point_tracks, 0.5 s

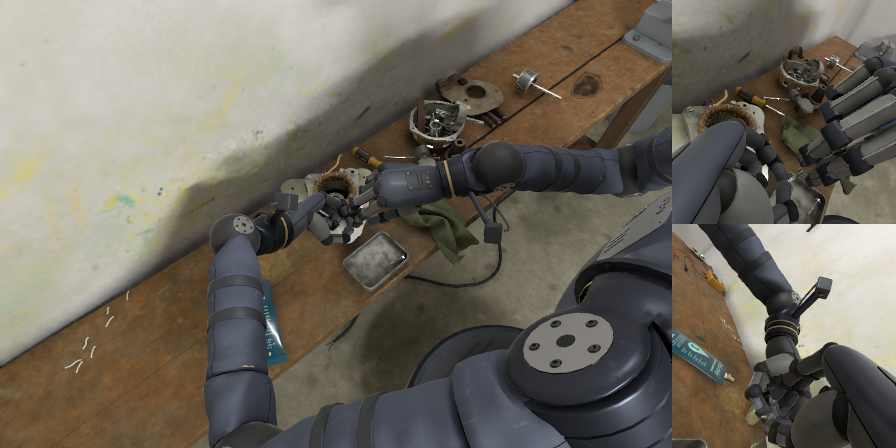R 50 -9 756, -54 39 74, -83 -13 -54, 18, tips 15 30 124, 24 63 126, 7 63 125, -10 40 66, -22 39 59. L 31 11 793, 82 40 40, -8 78 -62, 0, tips 18 -40 106, 19 -53 108, 6 -45 65, -11 -42 57, -22 -41 52. Base. Camera 783, -3 -53 -85
0: (413.6, 184.8, 0.667)
1: (374.1, 219.2, 0.766)
2: (356.1, 216.2, 0.746)
3: (0.015, 0.030, 0.124)
4: (0.024, 0.063, 0.126)
5: (0.007, 0.063, 0.125)
6: (-0.010, 0.040, 0.066)
7: (-0.022, 0.039, 0.059)
10: (293.7, 200.3, 0.745)
11: (352.5, 234.0, 0.787)
12: (353.2, 224.9, 0.799)
13: (0.018, -0.040, 0.106)
14: (0.019, -0.053, 0.108)
15: (0.006, -0.045, 0.065)
16: (-0.011, -0.042, 0.057)
17: (-0.022, -0.041, 0.052)
base: (0.000, 0.000, 0.000)

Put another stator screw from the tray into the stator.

0: (417.3, 182.7, 0.695)
1: (371.5, 221.6, 0.780)
2: (355.8, 217.2, 0.756)
4: (0.023, 0.062, 0.126)
5: (0.007, 0.062, 0.125)
6: (-0.010, 0.040, 0.067)
7: (-0.021, 0.039, 0.059)
10: (293.8, 200.3, 0.745)
11: (352.5, 234.1, 0.787)
12: (353.3, 225.0, 0.799)
13: (0.019, -0.043, 0.104)
14: (0.019, -0.050, 0.106)
17: (-0.021, -0.040, 0.053)
